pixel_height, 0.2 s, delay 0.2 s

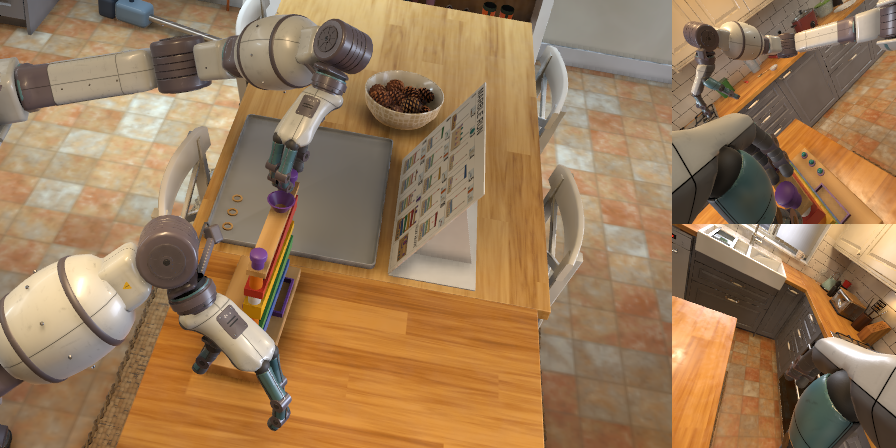R -12 1058 832, 0 100 0, 85 0 -52, 119, tips 21 -14 152, 30 130 154, 6 130 155. L 42 1044 1333, -1 100 -2, 43 2 90, 41, tips 22 -27 153, 34 -88 155, 9 -89 154. Base. Camera 1345, 8 65 75, 99 -12 0

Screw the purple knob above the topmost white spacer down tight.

R239387288500500500500t500500500 L290171302502493499497t500498500i500501500m500501500 B500500500
